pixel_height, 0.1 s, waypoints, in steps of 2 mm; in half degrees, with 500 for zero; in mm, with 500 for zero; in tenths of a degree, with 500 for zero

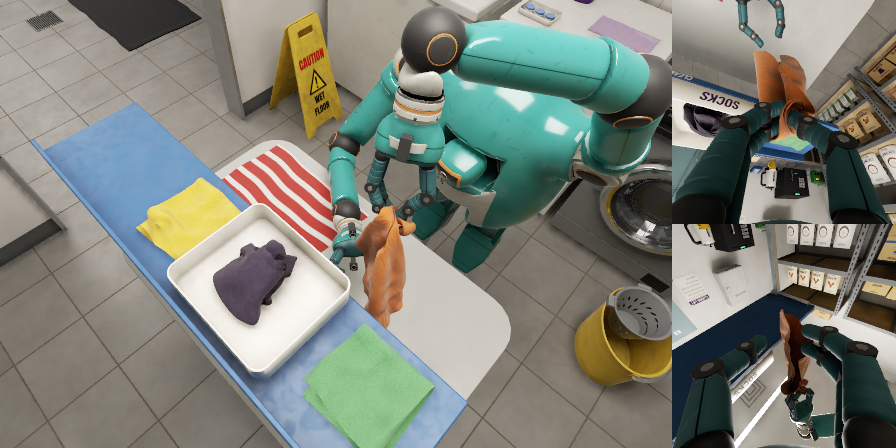R 65 777 382, 8 -37 -93, 100 -1 9, 38, tips 0 -28 145, 12 27 146, -12 27 147. L 95 501 356, -9 94 -33, 93 -4 -36, 0, tips 0 12 146, 12 -5 148, -12 -3 146. Base. Camera 1809, 2 83 55, 100 -2 0

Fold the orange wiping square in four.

R360287521500506500499t500500500i500500500m500499499 L392209654499501500500t500467480i500528483m500523486 B500500500
